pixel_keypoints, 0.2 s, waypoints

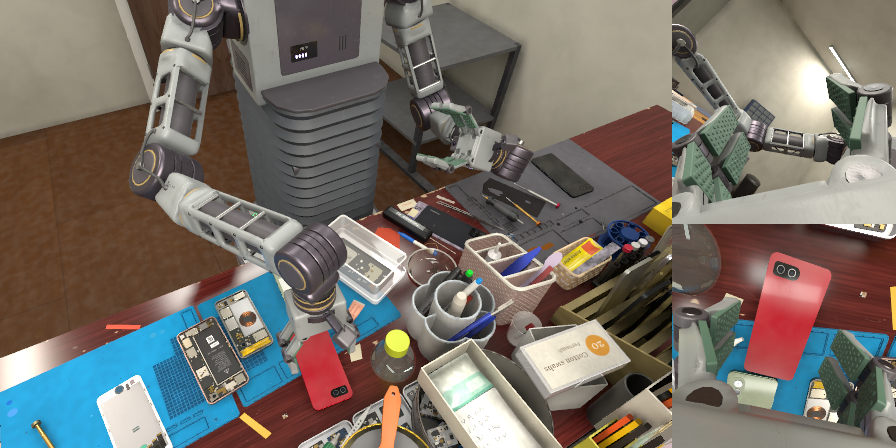R -28 210 731, 2 72 70, -93 27 -25, 88. L 189 -170 806, -82 -14 -55, 26 -96 -14, 86. Camera 1505, 1 -67 -74

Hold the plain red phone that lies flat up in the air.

R483647510513685515455716516 L639386499607322498591405499
